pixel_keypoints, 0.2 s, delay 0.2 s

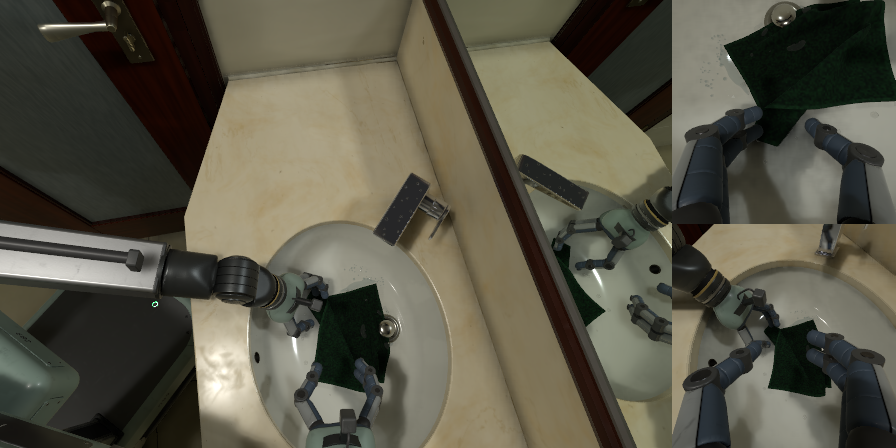R 4 231 561, -2 -53 85, 100 4 5, 50, tips 0 -34 146, 12 33 147, -12 33 147. L -46 173 745, 42 36 83, -31 92 -25, 47, tips 0 32 145, 12 -32 147, -12 -32 147. Camera 1451, 6 -34 -94

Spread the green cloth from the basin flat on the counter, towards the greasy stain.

R504842500477719500525720501t500500500i500500500m500500500 L447607511473646511482603508t500500500i500500500m500500500
